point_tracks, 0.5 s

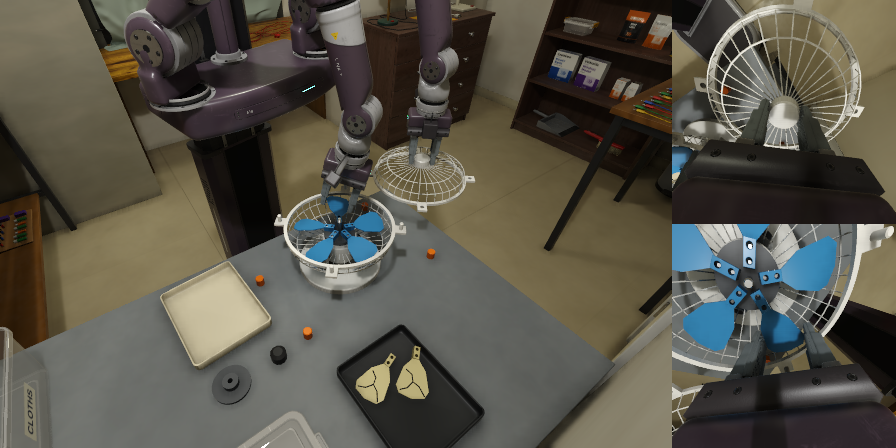R 5 -52 812, -19 65 74, -95 -30 2, 53. L 216 -166 893, 1 73 68, 99 7 -9, 41. Base. Camera 632, -2 -74 -68
0: (348.6, 159.3, 0.724)
1: (352.2, 205.0, 0.811)
2: (321.8, 195.5, 0.812)
10: (429.2, 111.8, 0.811)
11: (433.3, 157.7, 0.890)
12: (408.7, 156.4, 0.896)
base: (0.000, 0.000, 0.000)

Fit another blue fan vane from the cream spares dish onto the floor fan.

0: (348.5, 160.4, 0.726)
1: (350.4, 205.3, 0.813)
2: (323.6, 196.9, 0.814)
10: (429.2, 111.7, 0.811)
11: (431.3, 157.5, 0.890)
12: (410.7, 156.4, 0.895)
